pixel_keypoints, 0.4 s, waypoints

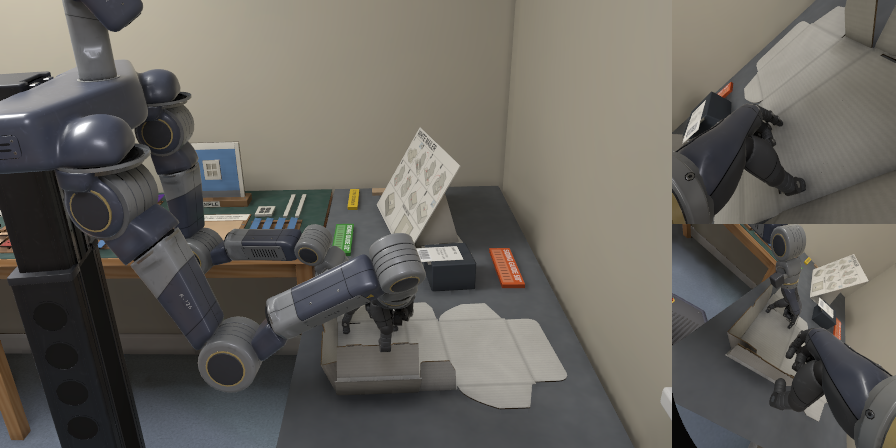R 82 200 1007, 5 91 40, 0 -40 92, 22, tips 17 21 106, 17 72 107, 6 44 74, -10 40 66, -21 39 60. L 80 231 1296, 7 92 40, -100 7 0, 65, tips 15 9 122, 16 -99 126, 6 -44 74, -10 -40 66, -22 -39 60. Base. Camera 749, -5 -92 -40

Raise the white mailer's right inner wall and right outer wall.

R545592511547689514545671507t500504500i500494500m500500500r499500500l500500500 L530594505516665505549661505t504499500i501503501m500500501r500500499l500500499 B500501500
